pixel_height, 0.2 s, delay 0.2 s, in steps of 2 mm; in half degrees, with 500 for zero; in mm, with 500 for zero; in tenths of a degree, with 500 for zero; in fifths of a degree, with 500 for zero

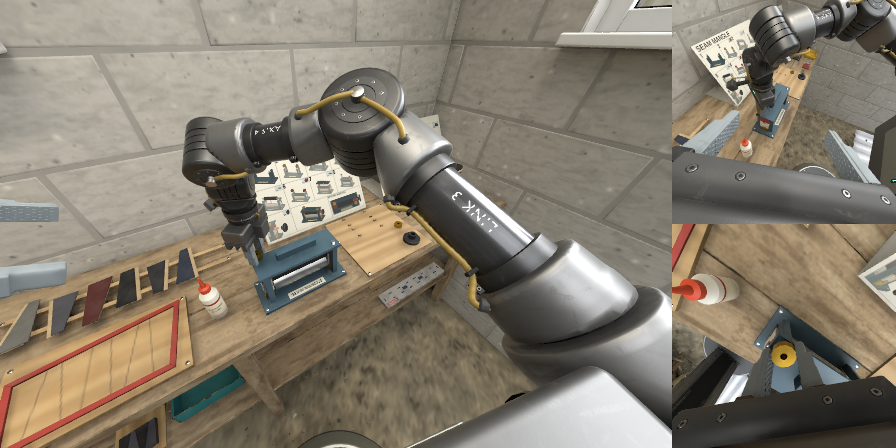R -196 416 373, 0 100 0, 16 0 99, 29. L -298 159 164, 60 51 62, 71 3 -71, 110. Base. Head -17 40. Camera 1376, 0 65 76, 100 0 0

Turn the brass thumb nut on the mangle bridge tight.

R255254480500606500471 L042239609 B500500500 E499501
